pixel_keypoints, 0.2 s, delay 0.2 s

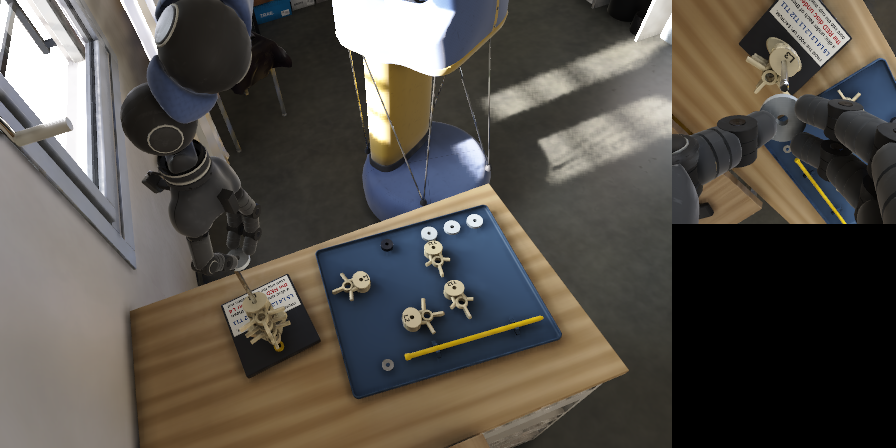R -156 41 697, 12 58 81, 38 -77 50, 11, tips 0 -17 177, 15 17 179, -15 16 178. Base. Camera 935, -11 -58 -81

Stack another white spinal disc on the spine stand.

R364475536388552535395537526t500513494i500488495m500488495 B500500500
